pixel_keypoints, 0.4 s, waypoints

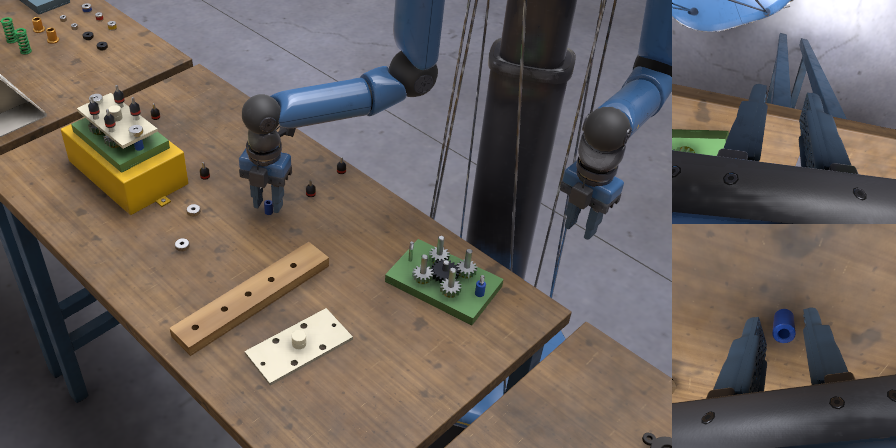R -141 -45 1787, 0 73 68, 95 22 -24, 34. L 456 3 1604, 0 73 68, 72 47 -51, 30. Base. Camera 1215, 0 -73 -68

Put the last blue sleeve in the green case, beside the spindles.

R428401501428466499437469503 L755427500 B500500500
